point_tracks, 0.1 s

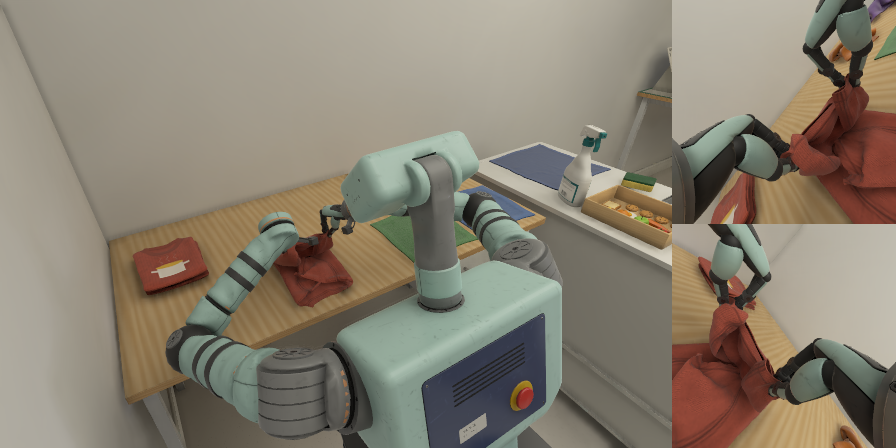R -26 23 1100, -17 71 68, -74 -55 39, 0, tips 13 30 105, 18 42 106, 4 42 107. L -140 61 1050, -2 66 75, 24 73 -64, 0, tips 13 -32 104, 18 -42 106, 3 -39 104. Base. Camera 1523, -4 -84 -55
0: (333.0, 198.8, 1.018)
1: (328.5, 233.1, 1.096)
2: (323.3, 229.2, 1.103)
3: (0.013, 0.030, 0.105)
4: (0.018, 0.042, 0.106)
5: (0.004, 0.042, 0.107)
10: (278.7, 215.5, 0.960)
11: (283.2, 248.5, 1.044)
12: (282.0, 242.8, 1.056)
13: (0.013, -0.032, 0.104)
14: (0.018, -0.042, 0.106)
15: (0.003, -0.039, 0.104)
base: (0.000, 0.000, 0.000)

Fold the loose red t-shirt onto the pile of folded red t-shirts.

0: (334.2, 200.0, 1.017)
1: (329.1, 234.0, 1.095)
2: (323.9, 230.0, 1.103)
3: (0.017, 0.067, 0.085)
4: (0.015, 0.019, 0.092)
5: (0.004, 0.027, 0.098)
10: (279.2, 216.8, 0.957)
11: (283.6, 249.3, 1.043)
12: (282.5, 243.5, 1.055)
13: (0.017, -0.065, 0.086)
14: (0.015, -0.019, 0.092)
15: (0.004, -0.029, 0.098)
